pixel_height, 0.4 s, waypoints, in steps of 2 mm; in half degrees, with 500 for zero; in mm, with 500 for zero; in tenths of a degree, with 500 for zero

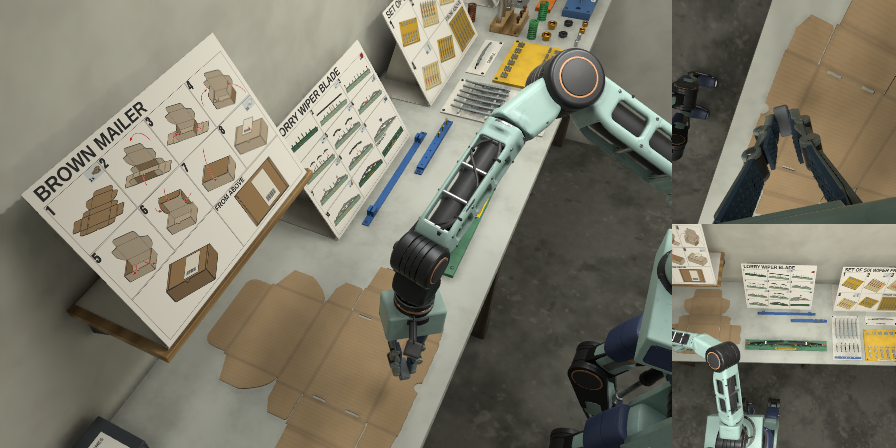R 57 974 558, -7 100 -3, -98 -8 -18, 16. Base. Camera 1926, -5 73 68, 100 7 0

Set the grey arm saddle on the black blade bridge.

R429296481497519504484 B500500500
